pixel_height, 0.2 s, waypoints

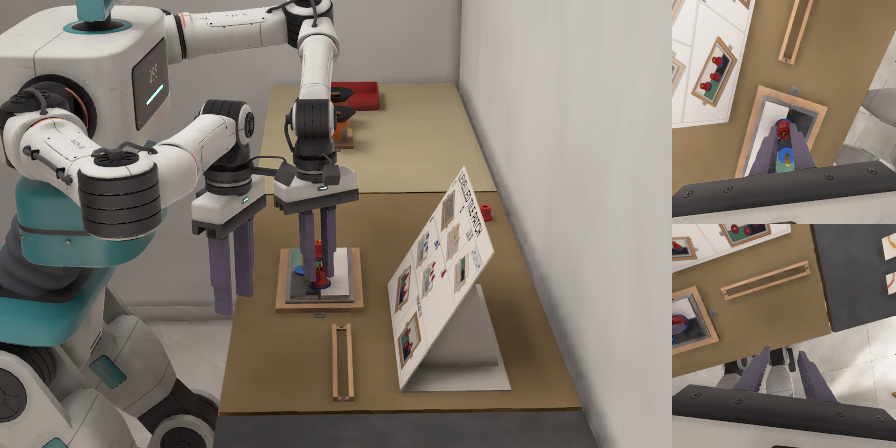R -153 711 1433, 0 100 0, -41 0 -91, 51. L -36 777 1660, 2 100 0, -89 1 -45, 21. Base. Camera 822, 0 39 92, 100 1 0

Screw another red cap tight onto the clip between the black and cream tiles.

R233295112 L318270045501526499490 B500500500
